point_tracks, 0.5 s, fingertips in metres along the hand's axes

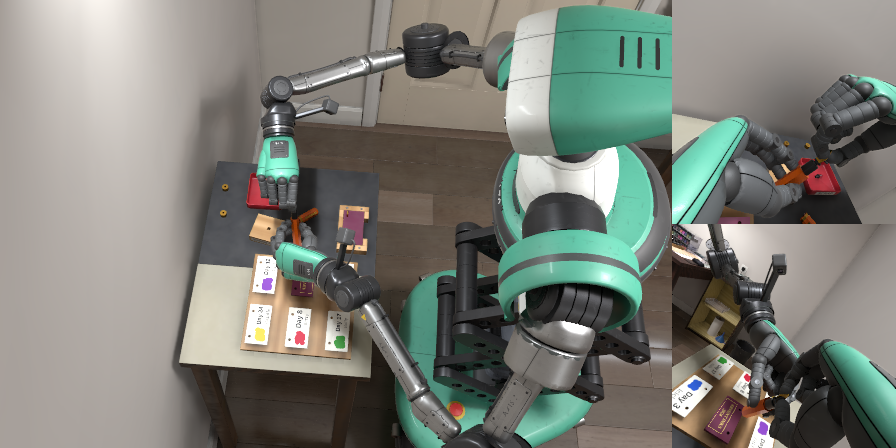R -84 -28 1343, 5 87 50, 3 50 -87, 0, tips 17 36 107, 19 54 109, 6 43 74, -9 40 66, -22 39 59. L -81 9 1357, -7 -52 85, 100 -4 6, 10, tips 16 -31 126, 24 -57 126, 5 -56 126, -10 -43 57, -21 -39 54. Base. Camera 1988, 4 -52 -85
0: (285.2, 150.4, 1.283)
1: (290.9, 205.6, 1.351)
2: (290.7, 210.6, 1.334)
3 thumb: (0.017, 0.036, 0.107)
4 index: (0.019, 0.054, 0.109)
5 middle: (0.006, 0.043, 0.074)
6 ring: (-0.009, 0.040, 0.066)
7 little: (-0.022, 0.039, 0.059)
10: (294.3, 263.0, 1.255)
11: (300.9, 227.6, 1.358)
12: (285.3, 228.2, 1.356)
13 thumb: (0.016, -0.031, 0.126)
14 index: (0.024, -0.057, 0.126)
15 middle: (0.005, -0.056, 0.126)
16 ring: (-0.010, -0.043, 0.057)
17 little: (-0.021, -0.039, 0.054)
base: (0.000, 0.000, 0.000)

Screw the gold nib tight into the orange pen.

0: (285.7, 149.7, 1.287)
1: (295.1, 205.5, 1.352)
2: (287.2, 209.3, 1.340)
3 thumb: (0.018, 0.041, 0.104)
4 index: (0.021, 0.048, 0.105)
5 middle: (0.006, 0.043, 0.071)
6 ring: (-0.009, 0.040, 0.063)
7 little: (-0.021, 0.039, 0.056)
10: (294.5, 262.9, 1.254)
11: (298.4, 227.5, 1.357)
12: (288.0, 227.9, 1.356)
13 thumb: (0.017, -0.056, 0.117)
14 index: (0.021, -0.047, 0.122)
15 middle: (0.005, -0.044, 0.119)
16 ring: (-0.010, -0.042, 0.057)
